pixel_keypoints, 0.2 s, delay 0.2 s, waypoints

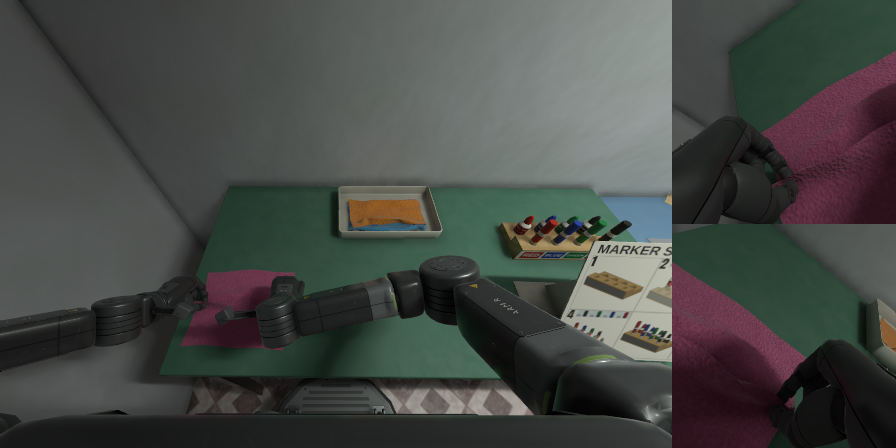R -137 206 668, -9 62 78, -5 -79 61, 0, tips 16 40 123, 16 55 124, 7 45 63, -10 43 56, -22 42 51. L -343 204 669, 13 62 78, 1 78 -62, 0, tips 16 -41 122, 17 -56 124, 7 -45 63, -10 -43 56, -22 -42 51. Base. Head 0 52. Camera 679, 0 -62 -79

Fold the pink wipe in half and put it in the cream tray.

R440578467444620466446604474t501515494i502486494m500499501r500500500l501498502 L333579464362617470364605470t501486495i502513495m500500500r500500500l500500500 B500499500
